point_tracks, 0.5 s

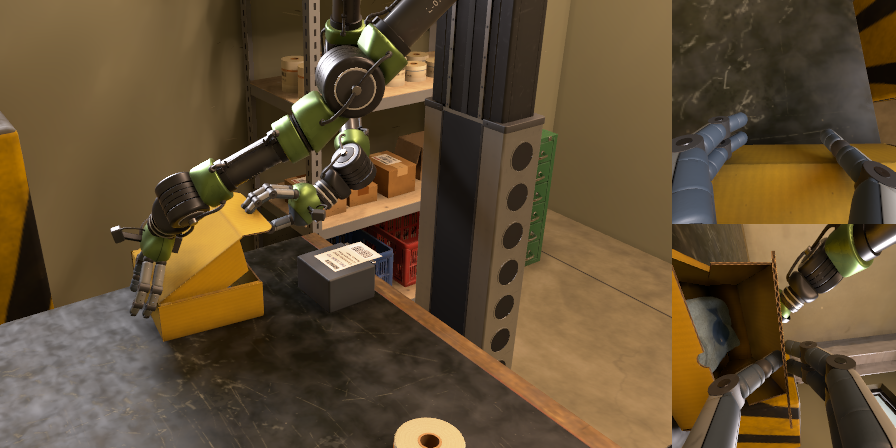R -167 -25 1401, -89 13 -43, 6 -91 -41, 0, tips 0 -8 145, 12 7 146, -12 7 146. L -366 134 1321, -36 90 24, -36 -37 86, 80, tips 0 49 146, 12 -48 147, -12 -48 147. Base. Camera 1612, 0 -90 -44
0: (305.6, 203.2, 1.453)
1: (250.0, 215.0, 1.405)
2: (250.2, 205.7, 1.397)
3: (0.000, -0.008, 0.145)
4: (0.012, 0.007, 0.146)
5: (-0.012, 0.007, 0.146)
10: (157.1, 237.3, 1.292)
11: (134.5, 283.1, 1.364)
12: (140.8, 308.0, 1.278)
13: (0.000, 0.049, 0.146)
14: (0.012, -0.048, 0.147)
15: (-0.012, -0.048, 0.147)
base: (0.000, 0.000, 0.000)

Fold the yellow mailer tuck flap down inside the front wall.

0: (301.8, 212.7, 1.457)
1: (246.1, 220.6, 1.405)
2: (247.0, 211.2, 1.398)
3: (0.000, 0.005, 0.139)
4: (0.012, -0.005, 0.141)
5: (-0.012, -0.002, 0.142)
10: (157.3, 237.3, 1.292)
11: (134.7, 283.1, 1.365)
12: (141.0, 308.1, 1.278)
13: (0.000, 0.050, 0.146)
